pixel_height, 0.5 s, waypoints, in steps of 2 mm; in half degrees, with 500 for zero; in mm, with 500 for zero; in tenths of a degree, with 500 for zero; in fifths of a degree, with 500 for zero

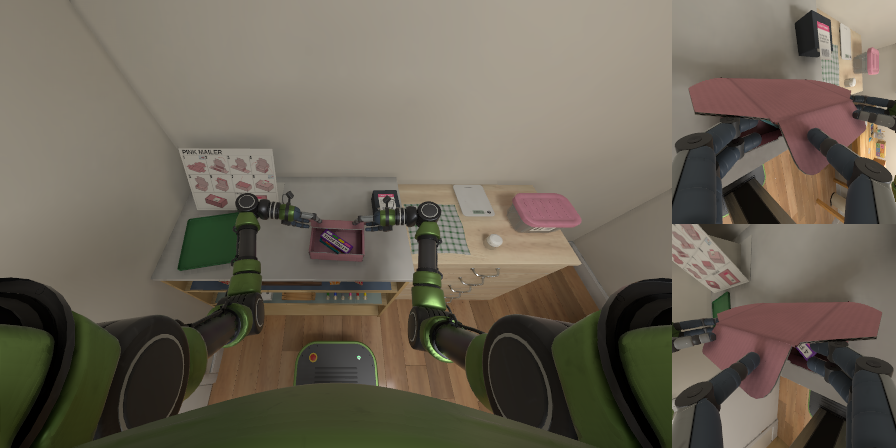R 101 722 459, -64 73 24, 77 62 16, 52, tips 0 -35 145, 12 36 147, -12 33 146. L -92 722 471, 66 73 16, 75 -62 -24, 52, tips 0 35 145, 12 -36 147, -12 -32 146. Base. Head 0 57. Camera 1786, 0 84 54, 100 0 0

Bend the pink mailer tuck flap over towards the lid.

R360224529505504472502t500499501i500499500m500503500 L313222529508496527503t500501500i500501500m500497500 B500500500 E501500
